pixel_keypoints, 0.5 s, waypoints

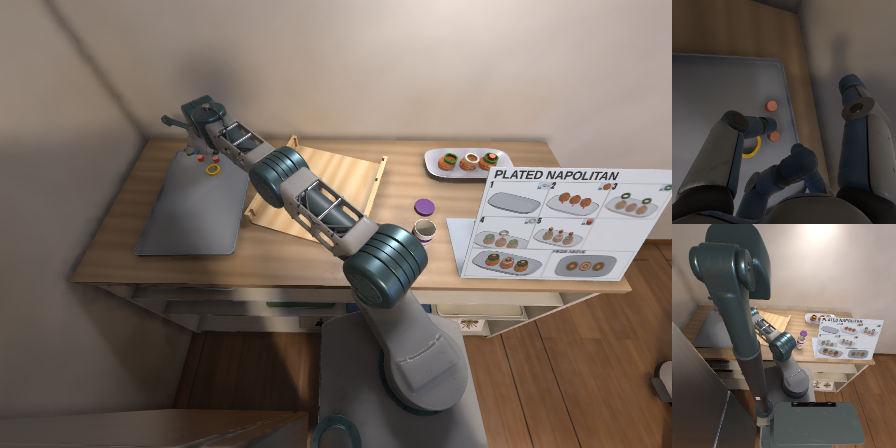R -418 -252 895, -38 4 92, 77 -54 34, 34, tips 0 -26 158, 100 0 155, 0 27 157, 24 0 99. Base. Head 0 58. Camera 699, 0 -54 -84

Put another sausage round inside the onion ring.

R379383561372404554387393553t500500500i500500500m500500500r500500500 B500500500
